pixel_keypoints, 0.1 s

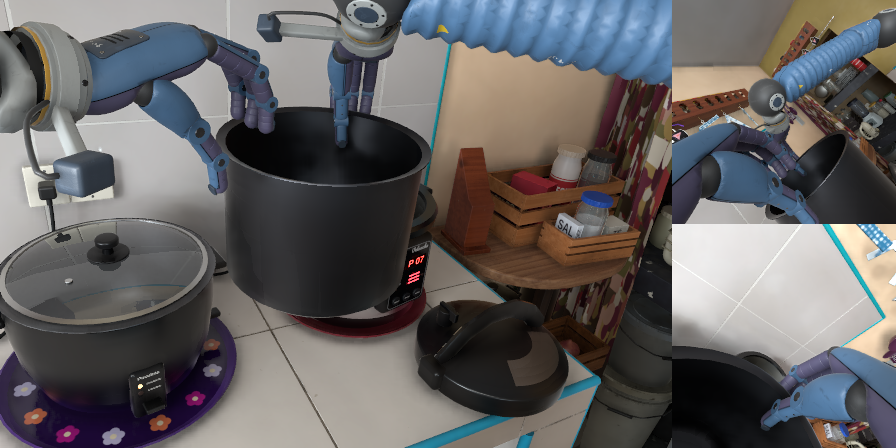R 8 -119 687, -8 78 62, 3 -62 78, 0, tips 15 35 145, 22 50 142, 5 47 141, -10 43 138. L -88 -66 468, 35 43 83, -51 83 -22, 52, tips 15 -8 144, 23 -75 143, 6 -75 142, -10 -76 137. Camera 1565, 8 -88 -47

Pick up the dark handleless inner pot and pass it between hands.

R515219502505366499505354500t502540489i495473484m500490495r500494497 L320277550384448544421366537t500495501i500506500m500505500r500504500
